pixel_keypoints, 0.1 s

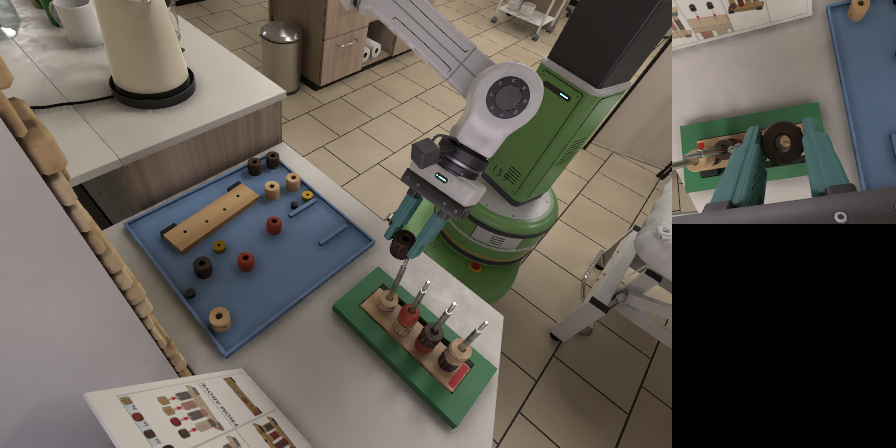R 101 24 538, -45 79 41, -70 -60 39, 33. Base. Camera 1366, 11 -63 -77

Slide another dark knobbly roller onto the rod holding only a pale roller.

R626422502590539506567512499 B500500500
